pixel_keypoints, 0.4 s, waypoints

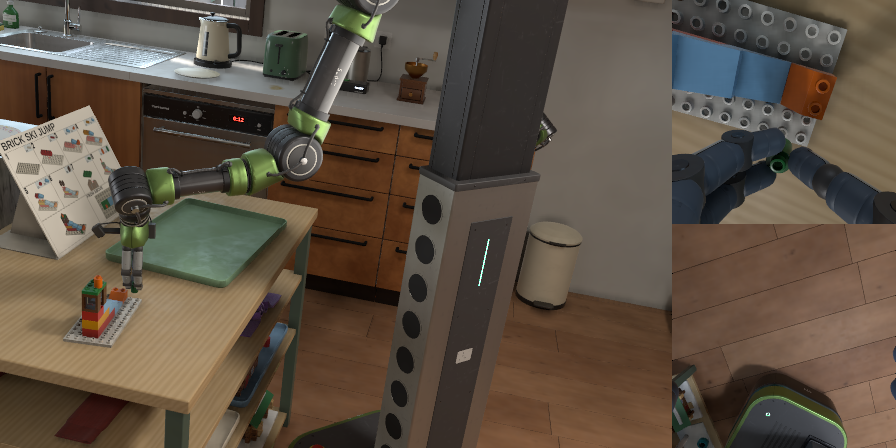R 522 -101 2304, -9 89 44, 92 25 -32, 126, tips 0 -75 146, 12 74 147, -12 74 147. L -431 122 1571, -10 94 33, -11 -34 94, 4, tips 0 11 144, 12 -8 146, -12 -11 146. Base. Camera 814, 12 -92 -38

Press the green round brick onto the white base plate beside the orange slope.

R672397500 L300511502299586499298592503t500492496i500506497m500509496 B500500500
